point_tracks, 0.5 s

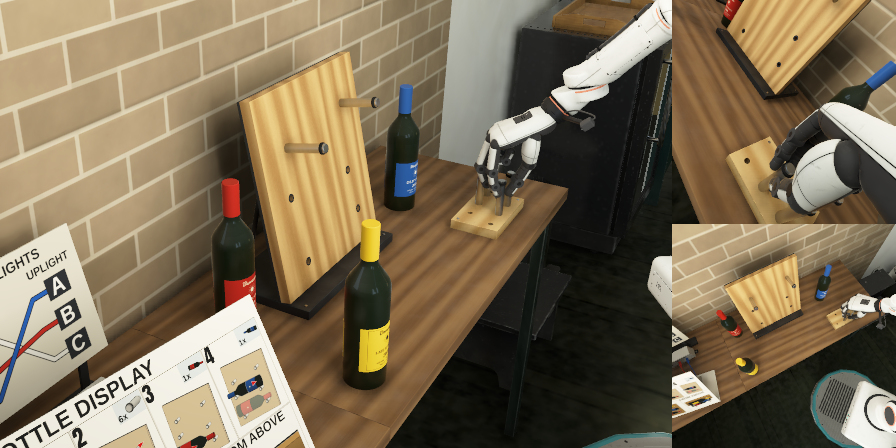R 376 -81 1896, -11 88 47, -99 -9 -7, 9, tips 22 51 176, 34 79 178, 9 83 177, -14 57 92, -30 56 83. Base. Camera 897, 2 -88 -47
0: (512.8, 137.9, 1.840)
1: (507.9, 187.7, 1.897)
2: (495.3, 186.5, 1.895)
3: (0.022, 0.051, 0.176)
4: (0.034, 0.079, 0.178)
5: (0.009, 0.083, 0.177)
6: (-0.014, 0.057, 0.092)
7: (-0.030, 0.056, 0.083)
base: (0.000, 0.000, 0.000)

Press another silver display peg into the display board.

0: (513.8, 123.5, 1.821)
1: (506.4, 173.8, 1.878)
2: (497.6, 172.9, 1.877)
3: (0.023, 0.063, 0.172)
4: (0.033, 0.074, 0.175)
5: (0.009, 0.077, 0.175)
6: (-0.014, 0.057, 0.084)
7: (-0.029, 0.057, 0.077)
